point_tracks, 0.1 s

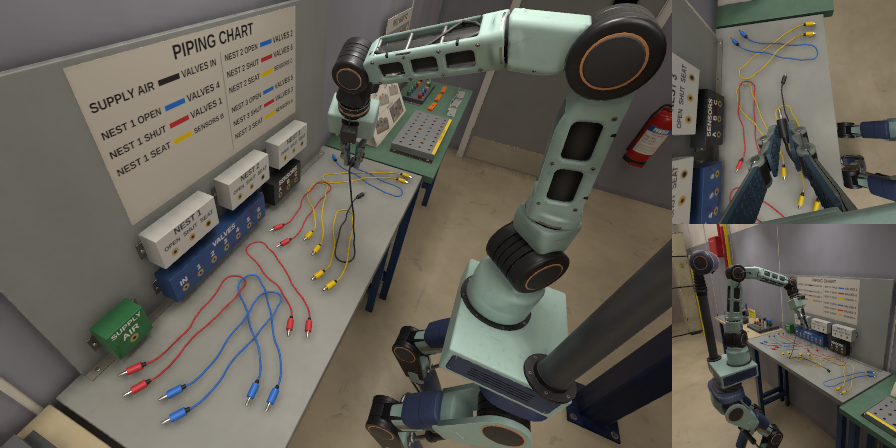R 41 -162 836, 3 39 92, 97 22 -13, 14. Base. Camera 696, 8 -74 -67
0: (352.3, 125.8, 0.726)
1: (344.9, 156.3, 0.839)
2: (358.0, 159.0, 0.834)
base: (0.000, 0.000, 0.000)

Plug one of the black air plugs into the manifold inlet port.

0: (342.5, 130.8, 0.677)
1: (334.5, 163.0, 0.788)
2: (343.0, 163.7, 0.788)
